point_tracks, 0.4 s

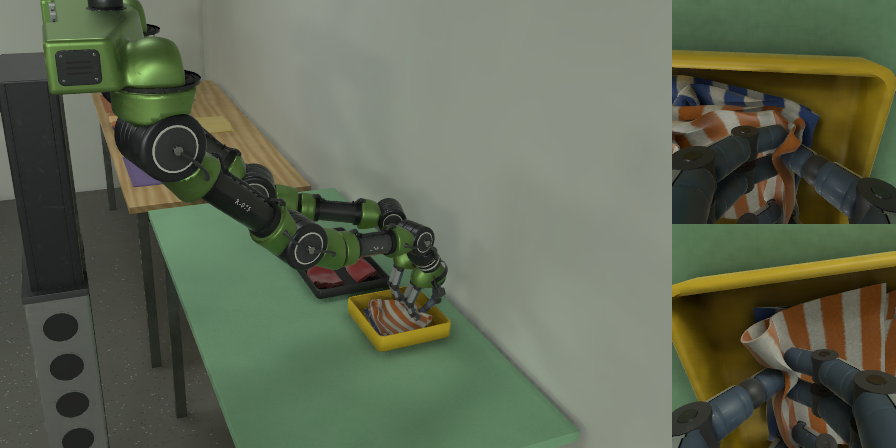R 208 222 1809, -17 86 49, -92 3 -38, 0, tips 0 -7 143, 12 8 146, -12 7 145. L 181 193 1870, -9 95 29, 94 -2 34, 0, tips 0 6 143, 12 -7 144, -12 -8 145. Base. Camera 1014, 3 -90 -43
0: (428.6, 271.8, 1.750)
1: (420.8, 310.7, 1.812)
2: (413.8, 311.3, 1.805)
3: (0.000, -0.007, 0.143)
4: (0.012, 0.008, 0.146)
5: (-0.012, 0.007, 0.145)
10: (410.0, 253.8, 1.835)
11: (408.0, 296.9, 1.873)
12: (401.1, 297.3, 1.867)
13: (0.000, 0.006, 0.143)
14: (0.012, -0.007, 0.144)
15: (-0.012, -0.008, 0.145)
base: (0.000, 0.000, 0.000)

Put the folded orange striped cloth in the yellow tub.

0: (429.6, 274.1, 1.754)
1: (422.0, 312.8, 1.816)
2: (415.0, 313.4, 1.809)
3: (0.000, -0.001, 0.141)
4: (0.012, 0.002, 0.143)
5: (-0.012, 0.002, 0.143)
10: (411.0, 255.6, 1.841)
11: (409.0, 298.8, 1.878)
12: (402.1, 299.1, 1.871)
13: (0.000, -0.009, 0.134)
14: (0.012, 0.006, 0.139)
15: (-0.012, 0.005, 0.139)
